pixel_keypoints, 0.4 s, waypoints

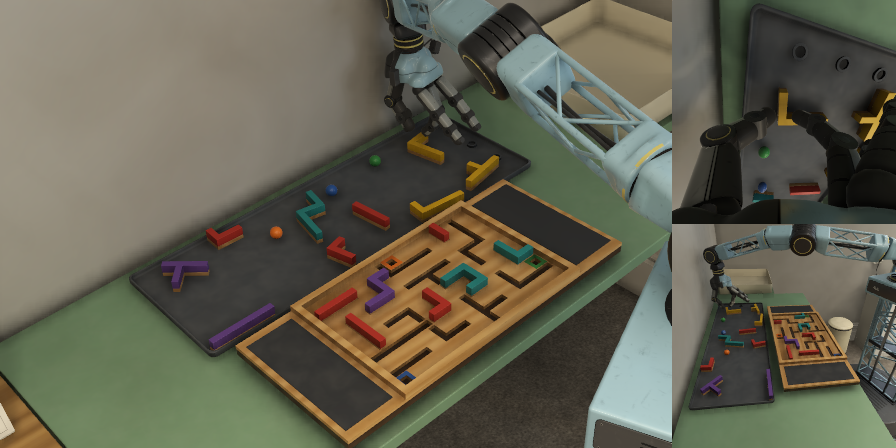R 171 -209 2163, 14 82 55, 76 27 -59, 21, tips 0 -23 176, 30 124 157, 0 21 178, -30 125 157. Base. Camera 1231, -7 -79 -61

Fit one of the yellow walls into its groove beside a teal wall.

R574286504573359503586364505t500500500i500500500m500500500r500499500 B500500500
